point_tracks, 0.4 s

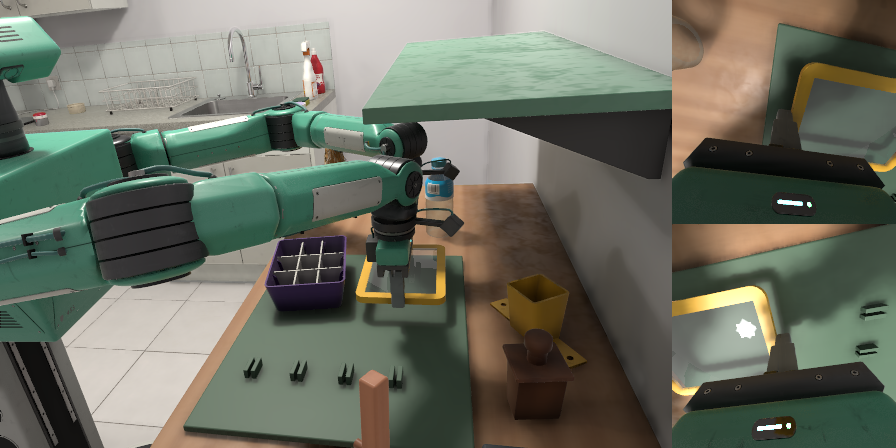R 104 125 815, 10 91 40, -20 41 -89, 0. L 147 35 1008, 10 91 41, -19 42 -89, 0. Base. Camera 514, -10 -91 -41
0: (393.6, 232.9, 0.767)
1: (397.7, 294.9, 0.824)
2: (396.7, 301.4, 0.806)
10: (403.8, 185.3, 0.959)
11: (406.2, 242.3, 0.999)
12: (406.8, 237.9, 1.016)
base: (0.000, 0.000, 0.000)

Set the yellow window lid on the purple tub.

0: (363.7, 204.1, 0.758)
1: (370.1, 268.2, 0.816)
2: (369.0, 274.4, 0.798)
10: (375.6, 162.8, 0.948)
11: (379.0, 221.4, 0.987)
12: (379.8, 217.4, 1.005)
